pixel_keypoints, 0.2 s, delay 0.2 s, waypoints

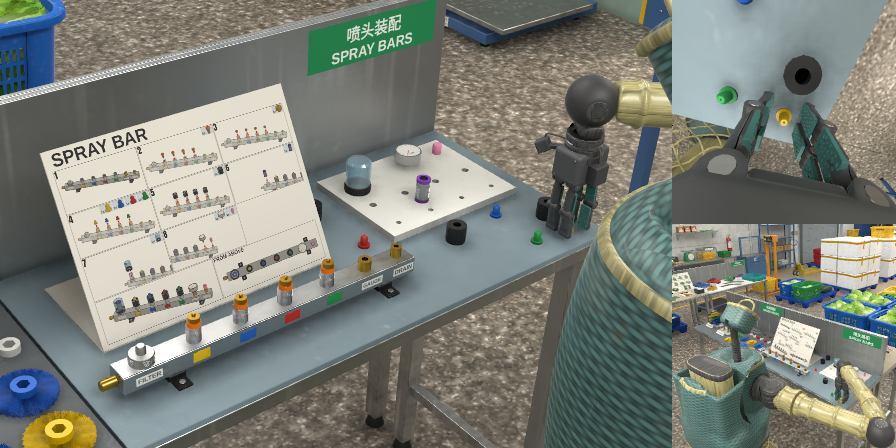R 408 -8 1961, -5 84 54, 78 -31 54, 36. Base. Camera 1050, 4 -84 -54

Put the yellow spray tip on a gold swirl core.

R742403500726495504736489496 B500500500
